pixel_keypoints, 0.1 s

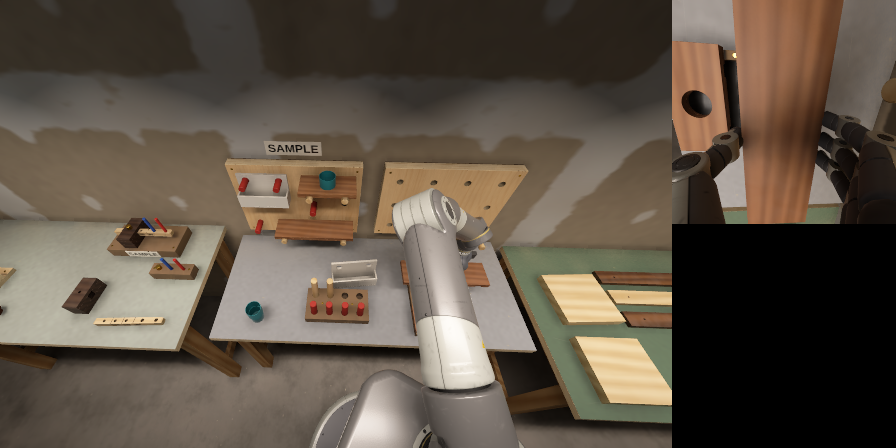R 430 189 1031, 1 59 81, 3 -81 59, 94, tips 0 -63 176, 30 55 178, 0 55 178, -30 55 178. Base. Head 28 50. Camera 1045, 0 -64 -77

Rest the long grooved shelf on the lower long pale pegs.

R625529477616571483610537476t500528498i500486499m500485499r500486499 B500500500
